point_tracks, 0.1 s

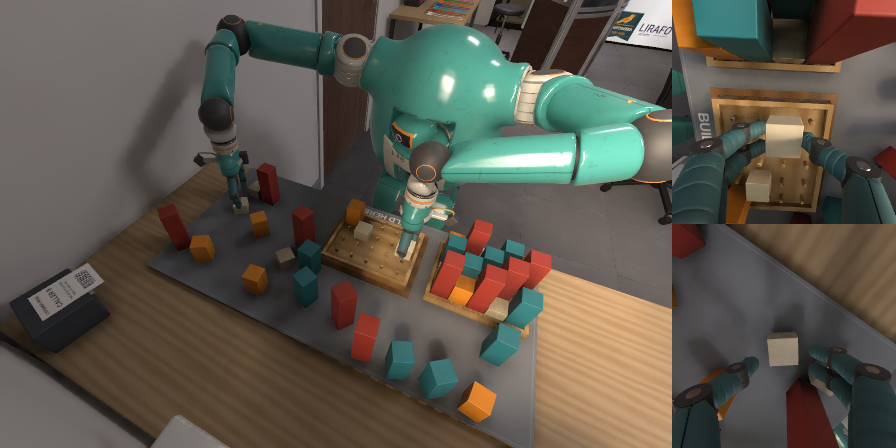R -268 -82 858, -2 68 73, -16 -72 67, 54, tips 0 -36 145, 12 35 146, -12 35 146. L 162 48 717, -1 67 74, -43 67 -61, 32, tips 0 25 145, 12 -25 147, -12 -25 147. Base. Camera 1406, 2 -68 -73
0: (227.7, 156.9, 0.770)
1: (237.2, 202.3, 0.833)
2: (238.5, 184.7, 0.882)
3: (0.000, -0.036, 0.145)
4: (0.012, 0.035, 0.146)
5: (-0.012, 0.035, 0.146)
10: (415.7, 207.3, 0.628)
11: (401.6, 252.2, 0.702)
12: (408.3, 236.1, 0.733)
13: (0.000, 0.025, 0.145)
14: (0.012, -0.025, 0.147)
15: (-0.012, -0.025, 0.147)
base: (0.000, 0.000, 0.000)

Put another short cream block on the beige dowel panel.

0: (227.7, 156.9, 0.770)
1: (237.2, 202.4, 0.833)
2: (238.5, 184.6, 0.883)
4: (0.012, 0.035, 0.147)
10: (415.1, 210.1, 0.634)
11: (402.2, 252.0, 0.711)
12: (407.0, 240.6, 0.734)
13: (0.000, 0.008, 0.140)
14: (0.012, -0.011, 0.143)
15: (-0.012, -0.011, 0.143)
